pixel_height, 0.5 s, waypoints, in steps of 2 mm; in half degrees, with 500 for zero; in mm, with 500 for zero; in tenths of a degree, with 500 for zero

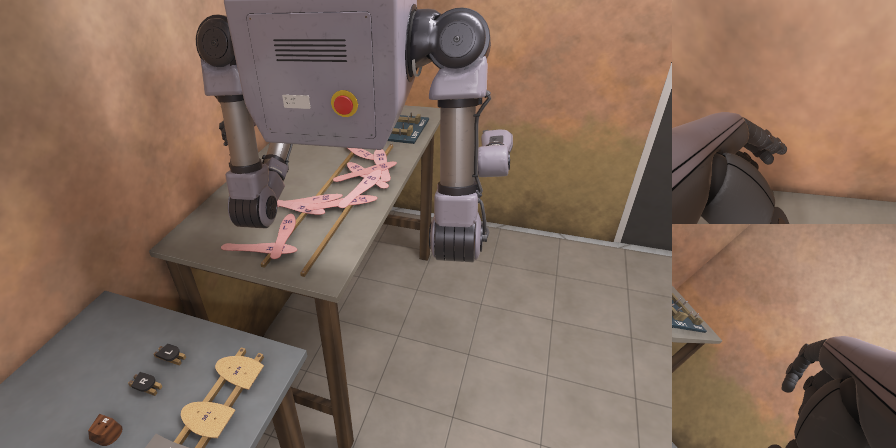R 382 669 1197, 29 79 54, 12 -59 80, 31, tips 15 15 109, 24 78 110, 5 43 75, -11 40 66, -27 38 60. L -314 574 1304, -2 79 61, 100 5 -3, 96, tips 15 12 123, 26 -105 124, 5 -106 125, -16 -106 122, -40 -102 103. Base. Camera 1628, -5 58 81, 100 9 0

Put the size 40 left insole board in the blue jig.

R491155479499500500499t500499500i500500500m500500501r500500500l500500500 L246128527499500500500 B487458619
